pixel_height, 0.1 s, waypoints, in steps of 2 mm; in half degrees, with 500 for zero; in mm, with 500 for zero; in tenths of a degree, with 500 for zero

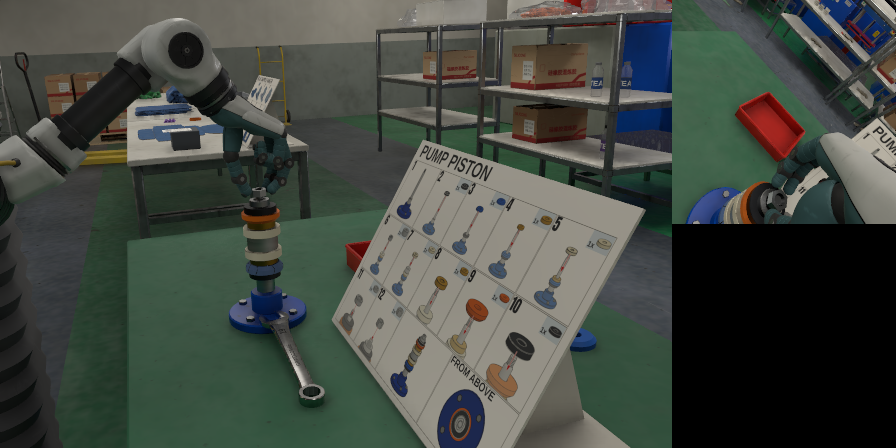R -121 200 879, 0 100 0, 84 0 55, 21, tips 16 29 124, 24 65 125, 6 65 125, -10 41 59, -21 40 54. Base. Camera 1209, -1 29 96, 100 4 0

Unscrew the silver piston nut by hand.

R257186504499576500500t499501500i500499500m500499500r500499506l501499504 B500500500
